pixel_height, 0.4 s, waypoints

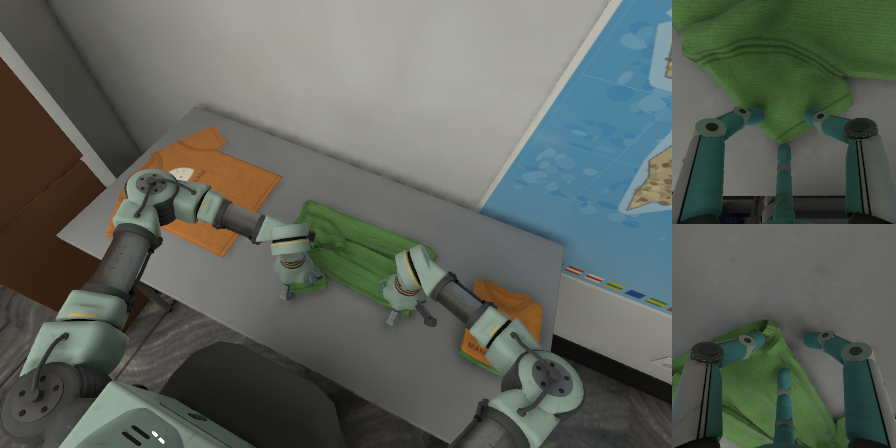R 181 868 299, 0 100 0, -100 0 -8, 51, tips 0 -34 147, 29 17 146, -29 17 147. L -78 869 360, 0 100 0, 100 0 8, 51, tips 0 34 147, 29 -17 146, -29 -16 146. Base. Camera 888, 2 85 53, 100 -3 0

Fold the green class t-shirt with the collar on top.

R394306014500500500501t500500500i500500500m500500500 L296283014500500500501t500500499i500500500m500500500 B500500500
